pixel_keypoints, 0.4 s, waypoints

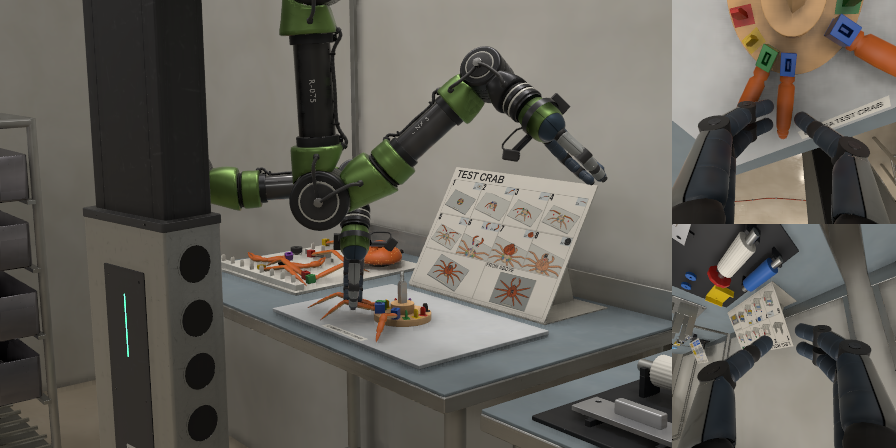R 409 -82 1526, 72 69 7, 2 -12 99, 25, tips 0 -21 145, 12 20 147, -12 21 147. L 34 149 1927, -2 97 24, -1 24 -97, 22, tips 0 20 145, 12 -20 147, -12 -19 147. Base. Camera 1436, -2 -98 -18

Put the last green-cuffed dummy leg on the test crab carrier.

R702343500t500500499i500500500m500500500 L499496523508584520515573522t500500500i500500500m500500500 B500500500
